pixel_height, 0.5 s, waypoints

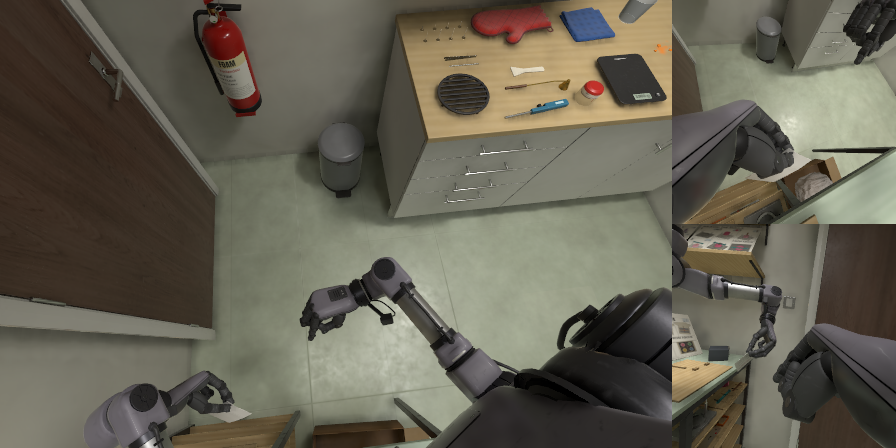R -57 791 31, -48 66 -58, -83 -55 5, 0, tips 21 44 81, 20 47 124, 5 43 74, -11 40 67, -27 38 60. L -246 815 -117, 62 63 -46, -4 -57 -82, 0, tips 15 -41 124, 21 -53 125, 5 -53 124, -12 -43 56, -28 -40 51. Base. Camera 990, 0 93 36, 100 0 0

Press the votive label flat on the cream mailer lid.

R311333198t500500500i500500500m500500500r500500500l500499500 L225404174t501493498i499506497m500503498r500500500l500501501 B481509590
